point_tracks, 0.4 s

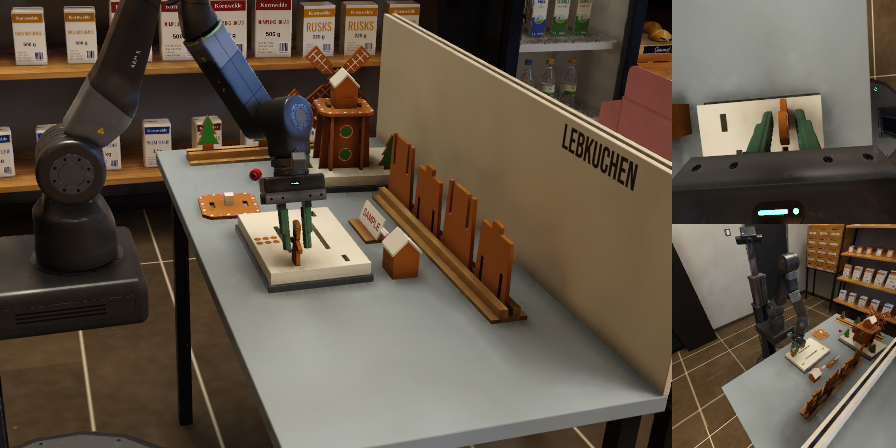R -70 34 1643, 8 100 5, -95 9 -29, 27. Base. Camera 775, 4 -91 -40
0: (290.5, 175.0, 1.637)
1: (308.6, 240.4, 1.650)
2: (283.4, 242.9, 1.636)
base: (0.000, 0.000, 0.000)

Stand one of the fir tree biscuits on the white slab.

0: (290.1, 167.6, 1.636)
1: (308.2, 233.1, 1.649)
2: (283.0, 235.6, 1.636)
